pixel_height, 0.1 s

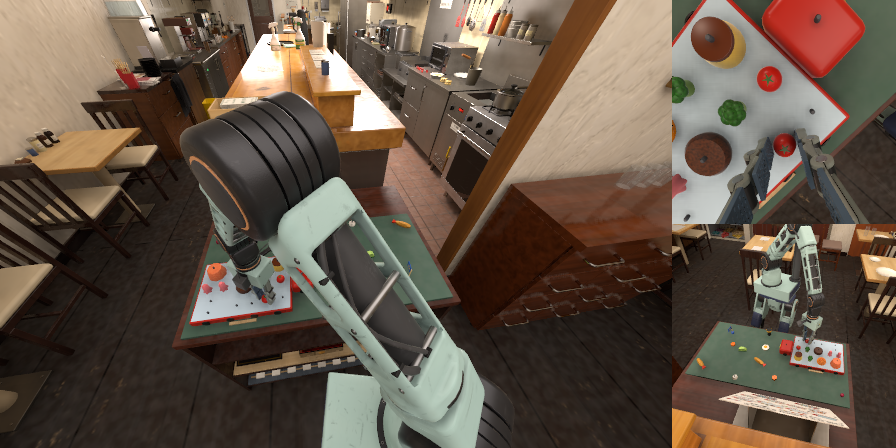R -218 643 325, 0 100 0, 92 0 -39, 30. Base. Camera 707, 0 71 70, 100 0 0

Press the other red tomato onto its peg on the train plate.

R264295065500500499505 B500500500
